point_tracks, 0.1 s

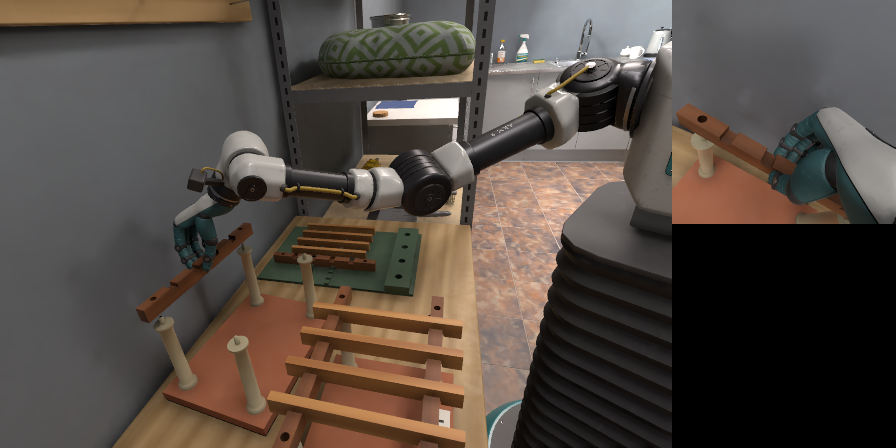R -254 73 670, 0 97 25, -95 -8 32, 14, tips 15 32 124, 21 61 125, 4 61 125, -12 59 122, -27 58 109. Base. Camera 583, -9 -88 -47
0: (191.8, 198.7, 0.640)
1: (206.0, 263.2, 0.665)
2: (191.0, 261.2, 0.675)
3: (0.015, 0.032, 0.124)
4: (0.021, 0.061, 0.125)
5: (0.004, 0.061, 0.125)
6: (-0.012, 0.059, 0.122)
7: (-0.027, 0.058, 0.109)
base: (0.000, 0.000, 0.000)

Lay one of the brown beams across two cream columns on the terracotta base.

0: (192.5, 201.9, 0.643)
1: (203.7, 265.6, 0.670)
2: (194.8, 264.5, 0.676)
3: (0.014, 0.044, 0.121)
4: (0.020, 0.055, 0.123)
5: (0.004, 0.059, 0.124)
6: (-0.013, 0.057, 0.121)
